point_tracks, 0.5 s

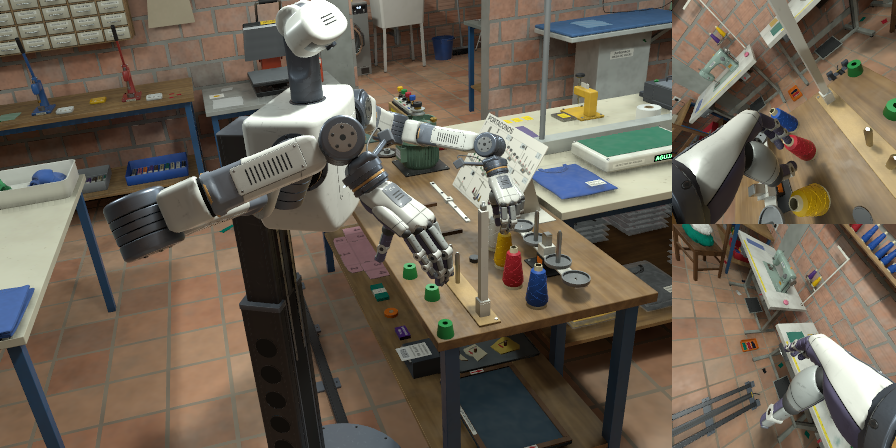R 120 62 989, 10 90 43, 82 18 -54, 96, tips 15 -12 123, 21 106 124, 4 106 125, -13 107 122, -28 104 102. L 455 3 1732, 10 89 44, -24 -41 88, 26, tips 15 -26 124, 24 -68 125, 6 -67 125, -10 -40 66, -22 -39 59. Base. Camera 976, -10 -89 -44
0: (408.1, 192.2, 0.937)
1: (379.8, 254.8, 1.020)
2: (445.4, 270.3, 0.957)
3: (0.015, -0.012, 0.123)
4: (0.021, 0.106, 0.124)
5: (0.004, 0.106, 0.125)
6: (-0.013, 0.107, 0.122)
7: (-0.028, 0.104, 0.102)
10: (501.3, 184.0, 1.679)
11: (496.8, 220.7, 1.752)
12: (504.7, 227.6, 1.711)
13: (0.015, -0.026, 0.124)
14: (0.024, -0.068, 0.125)
15: (0.006, -0.067, 0.125)
16: (-0.010, -0.040, 0.066)
17: (-0.022, -0.039, 0.059)
base: (0.000, 0.000, 0.000)

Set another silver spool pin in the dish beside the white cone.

0: (408.0, 192.2, 0.937)
1: (379.7, 254.8, 1.020)
2: (445.2, 270.4, 0.957)
10: (481.7, 184.6, 1.691)
11: (475.5, 222.0, 1.761)
12: (488.3, 227.1, 1.726)
16: (-0.010, -0.040, 0.065)
17: (-0.022, -0.040, 0.059)
